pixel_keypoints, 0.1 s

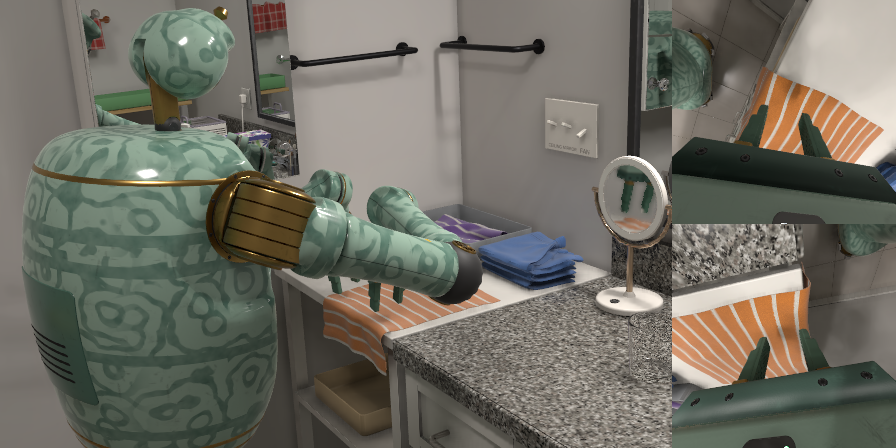R 97 146 1622, -2 84 55, -86 26 -43, 42. L 21 120 1753, 16 89 42, 69 -40 60, 44. Base. Camera 1508, -7 -96 -28

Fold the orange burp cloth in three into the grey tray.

R555539503563608503536621503 L504510500522578499498596502 B500500500
